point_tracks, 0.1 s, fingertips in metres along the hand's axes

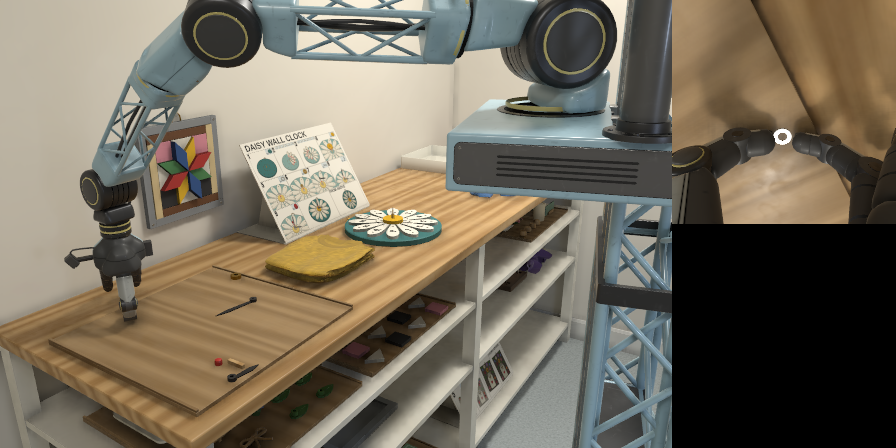R -439 186 1283, 2 94 35, -40 -31 86, 17, tips 0 -21 158, 30 124 158, 0 19 160, -30 123 158. Base. Camera 583, -3 -95 -32
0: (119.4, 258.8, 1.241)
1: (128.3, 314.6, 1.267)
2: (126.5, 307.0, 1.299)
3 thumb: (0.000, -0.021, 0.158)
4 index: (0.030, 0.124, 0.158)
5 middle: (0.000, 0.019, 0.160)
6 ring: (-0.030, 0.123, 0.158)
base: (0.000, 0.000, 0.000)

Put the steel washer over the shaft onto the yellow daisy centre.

0: (119.4, 258.9, 1.241)
1: (128.1, 313.9, 1.271)
2: (126.7, 308.0, 1.295)
3 thumb: (0.000, -0.018, 0.158)
4 index: (0.030, 0.125, 0.157)
5 middle: (0.000, 0.014, 0.160)
6 ring: (-0.030, 0.125, 0.158)
